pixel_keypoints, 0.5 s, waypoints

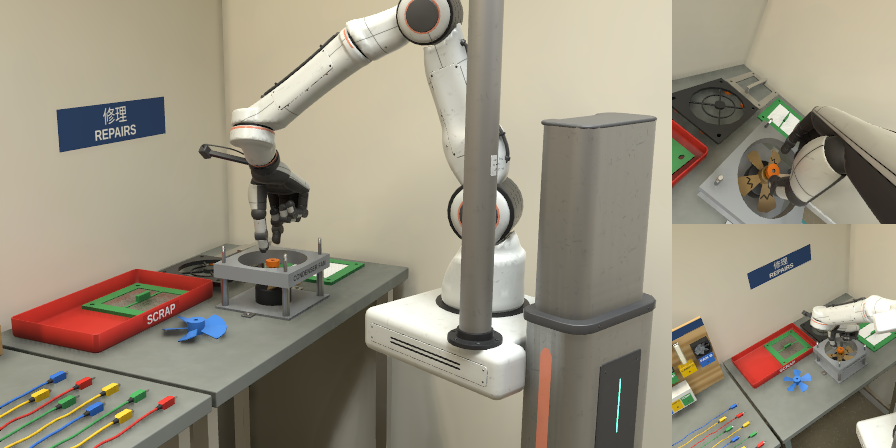R -143 33 1901, -2 97 24, 33 -22 92, 28, tips 21 32 176, 21 101 178, 9 62 105, -14 57 94, -30 56 85. Base. Camera 605, 0 -97 -23

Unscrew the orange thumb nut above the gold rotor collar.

R435468504431552505440545501t500500500i500499500m500500500r500500499l500501499 B500500500
